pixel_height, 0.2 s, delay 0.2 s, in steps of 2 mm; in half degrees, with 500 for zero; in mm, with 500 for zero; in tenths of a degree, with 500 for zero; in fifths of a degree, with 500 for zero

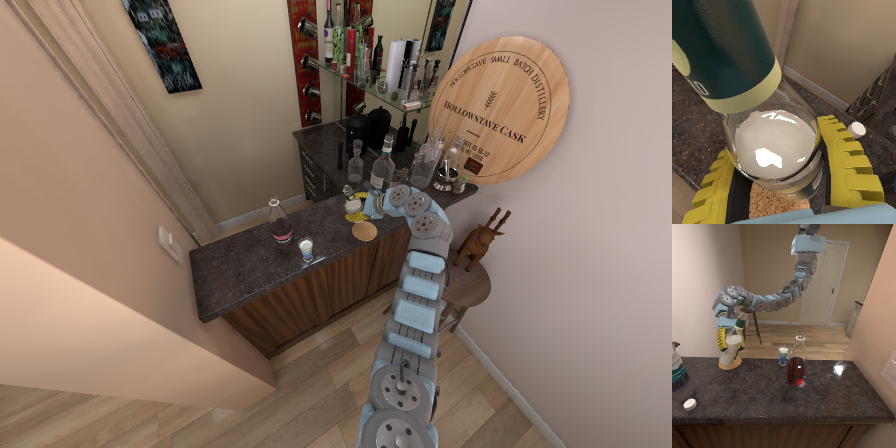R 55 574 584, -67 58 46, 26 -40 88, 58. Base. Head -29 49. Camera 1759, 0 75 66, 100 0 0

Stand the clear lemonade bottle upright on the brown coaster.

R360207593481521518490 E500499
